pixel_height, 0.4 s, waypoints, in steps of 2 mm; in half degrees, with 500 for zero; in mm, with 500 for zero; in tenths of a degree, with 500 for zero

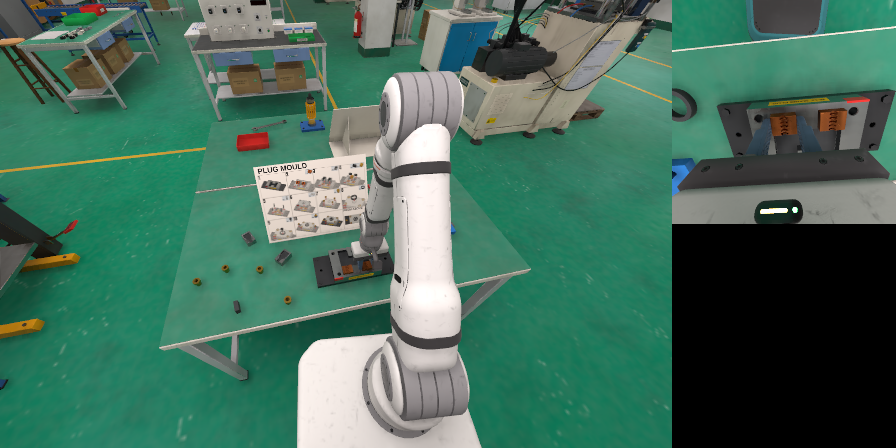R 107 742 442, 0 100 1, -98 1 -21, 36. Base. Camera 1601, 0 76 65, 100 0 0

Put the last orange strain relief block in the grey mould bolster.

R365264429500500501464 B500500500
